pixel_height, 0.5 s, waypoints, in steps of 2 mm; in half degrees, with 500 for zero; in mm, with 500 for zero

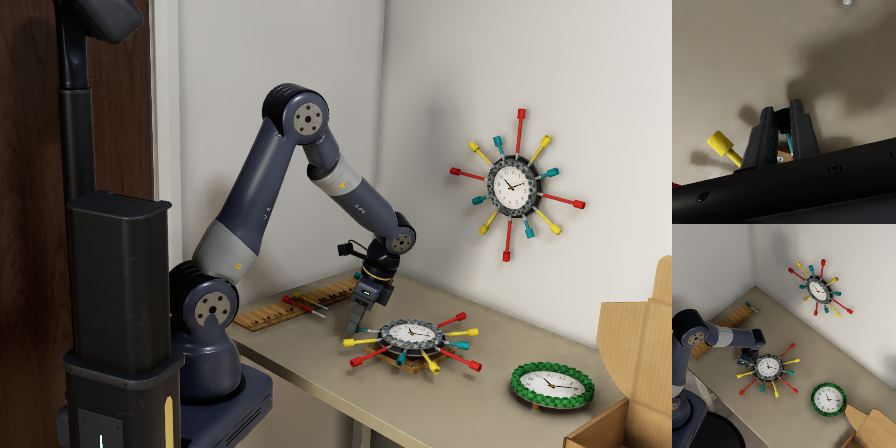R 64 764 1644, -33 94 9, 27 1 96, 14. Camera 1607, 1 31 95, 100 -4 0

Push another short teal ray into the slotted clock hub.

R359325422500500499495
